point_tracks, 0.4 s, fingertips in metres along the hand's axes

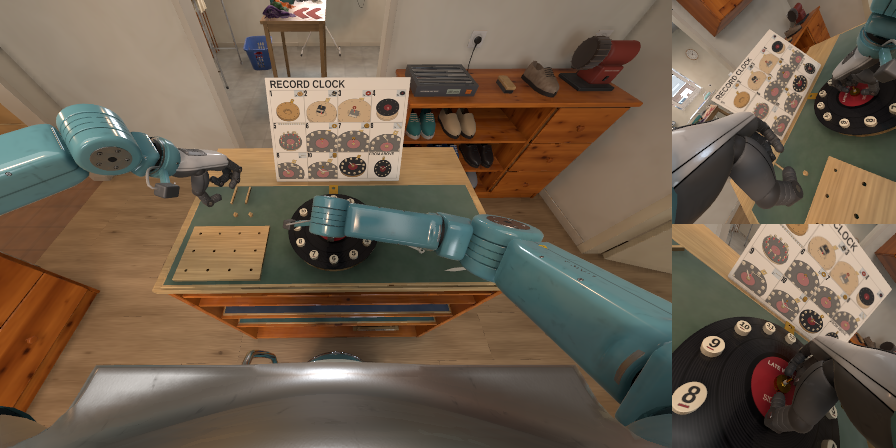R -5 11 623, -1 57 82, 22 -80 56, 18, tips 16 24 107, 17 70 108, 6 43 68. L -246 -67 505, 0 57 82, -48 72 -50, 15, tips 17 -26 106, 17 -68 108, 6 -44 74. Base. Head 0 55. Camera 551, 0 -57 -82
0: (333.2, 198.4, 0.524)
1: (331.7, 232.5, 0.612)
2: (334.7, 221.4, 0.633)
3 thumb: (0.016, 0.024, 0.107)
4 index: (0.017, 0.070, 0.108)
5 middle: (0.006, 0.043, 0.068)
10: (199.2, 148.2, 0.407)
11: (219.9, 198.5, 0.496)
12: (231.2, 188.5, 0.514)
13 thumb: (0.017, -0.026, 0.106)
14 index: (0.017, -0.068, 0.108)
15 middle: (0.006, -0.044, 0.074)
base: (0.000, 0.000, 0.000)
head: (-0.001, 0.959)

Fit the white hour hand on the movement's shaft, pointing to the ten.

0: (332.9, 192.7, 0.508)
1: (331.7, 228.6, 0.596)
2: (334.9, 217.8, 0.617)
3 thumb: (0.017, 0.024, 0.106)
4 index: (0.017, 0.069, 0.108)
5 middle: (0.006, 0.043, 0.073)
10: (199.3, 148.3, 0.406)
11: (219.9, 198.6, 0.496)
12: (231.3, 188.5, 0.513)
head: (-0.004, 0.960)
